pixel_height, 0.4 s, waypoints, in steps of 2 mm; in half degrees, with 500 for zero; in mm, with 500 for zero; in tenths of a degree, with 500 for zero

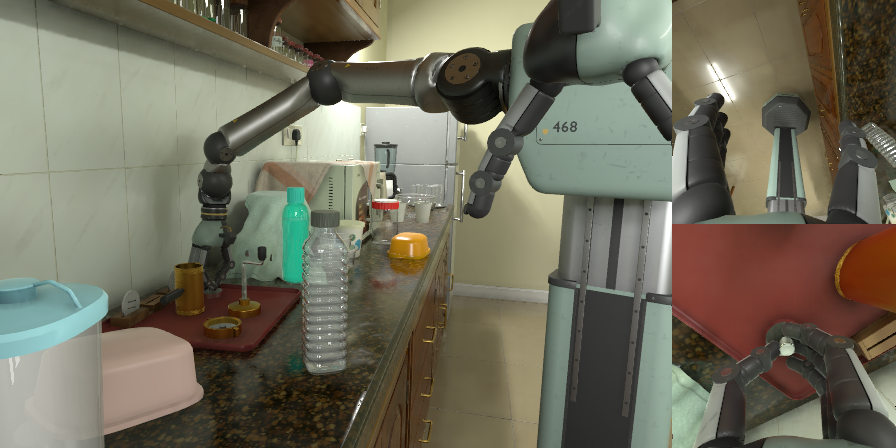R -285 314 1106, -5 100 -5, -72 -7 -69, 10, tips 0 -12 143, 23 7 144, 0 16 147, -23 8 145. L 174 40 344, 0 100 0, -79 0 61, 126, tips 0 76 145, 23 -74 147, 0 -74 147, -23 -74 147. Base. Camera 1191, 0 16 99, 100 -1 0

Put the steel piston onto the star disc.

R210267455500496500490t500506498i500500500m500490497r500500500 L581205576500500500500 B500500500
